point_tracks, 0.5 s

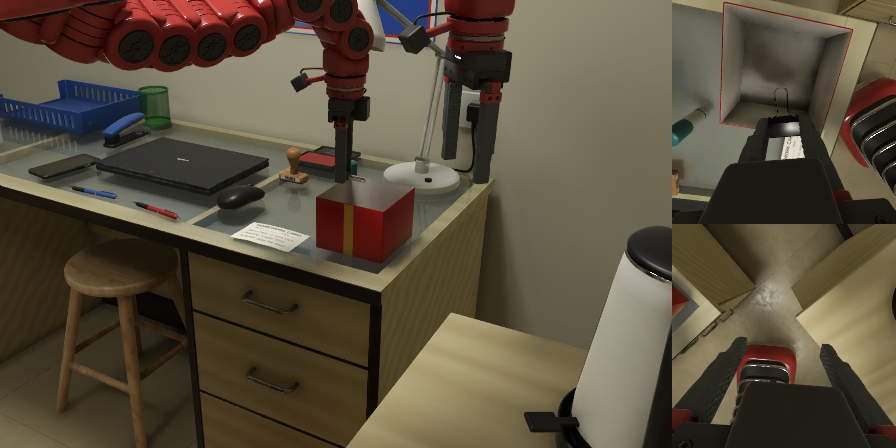R 159 -78 850, -1 91 41, 27 40 -88, 80. L 13 -91 1210, -2 92 40, -24 39 -89, 31. Camera 544, 1 -91 -41
0: (472.7, 62.1, 0.801)
1: (446.7, 147.8, 0.894)
2: (482.0, 173.5, 0.807)
10: (343.8, 103.8, 1.162)
11: (339.1, 175.8, 1.187)
12: (345.7, 166.5, 1.233)

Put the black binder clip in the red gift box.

0: (471.8, 61.5, 0.801)
1: (446.0, 147.3, 0.894)
2: (481.2, 173.0, 0.806)
10: (349.4, 105.2, 1.161)
11: (347.2, 174.0, 1.202)
12: (349.7, 170.2, 1.219)
